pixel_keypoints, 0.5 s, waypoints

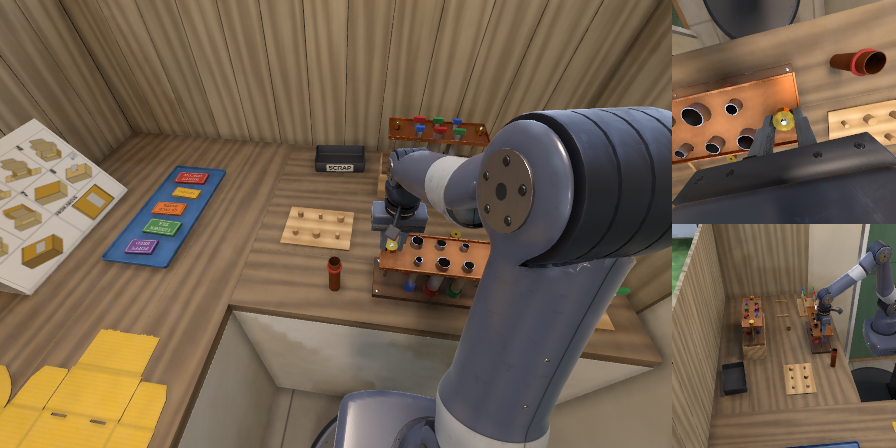R 132 49 692, 0 67 75, -100 -4 3, 28. Base. Camera 702, 0 -67 -74

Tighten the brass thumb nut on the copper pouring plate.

R563476499558539482550520516 B500500500
